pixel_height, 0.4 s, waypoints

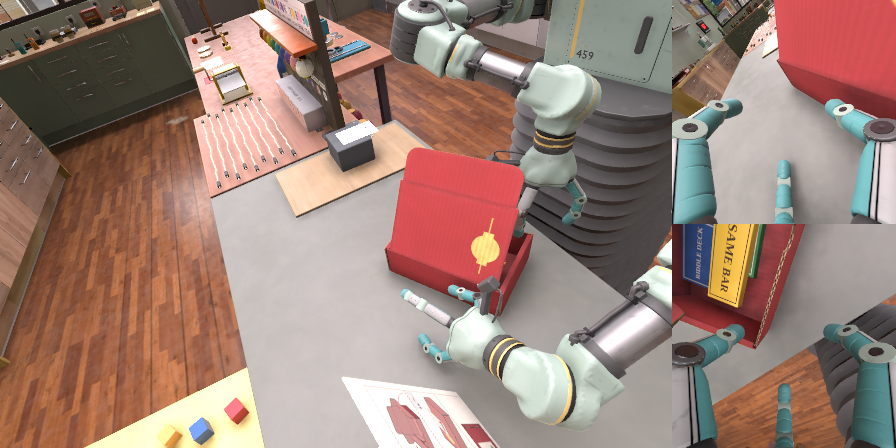R 265 562 526, -10 99 -9, 72 14 68, 99, tips 0 -57 146, 50 29 147, -50 29 146. L 34 588 365, -51 35 78, 84 4 54, 103, tips 0 60 147, 52 -30 147, -51 -30 147. Base. Camera 650, -16 68 72, 97 23 0

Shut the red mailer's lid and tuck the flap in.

R528239028500501500501t500500501i500500500m500500500 L429308061500500500501i500500500m500500500 B500500500
